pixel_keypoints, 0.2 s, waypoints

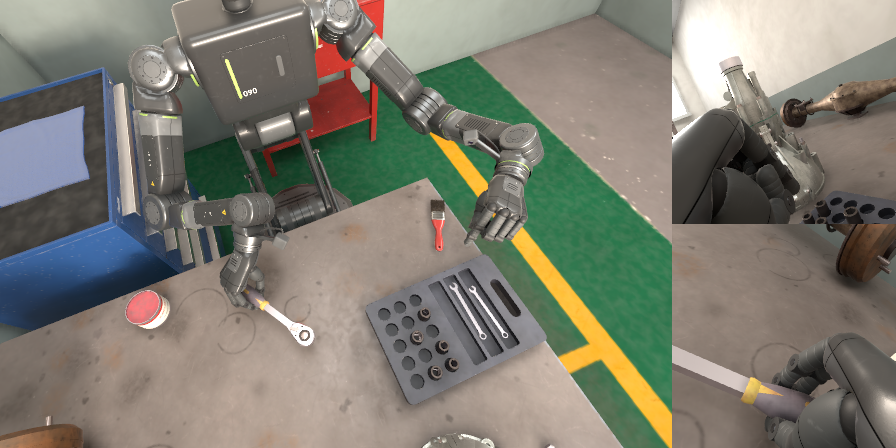R -187 176 758, 22 70 68, -64 63 -44, 4, tips 16 37 122, 25 58 125, 5 54 123, -10 44 55, -22 42 51. L 258 31 623, -41 84 34, 21 -28 94, 0, tips 21 -44 81, 17 -48 124, 6 -43 74, -10 -41 66, -23 -38 60. Camera 773, -7 -50 -86

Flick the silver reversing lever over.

R397569524422610520417617525t507530485i496482493m500492495r500500500l500500500 L669440500t500500500i500500500m500500500r500500501l500500500
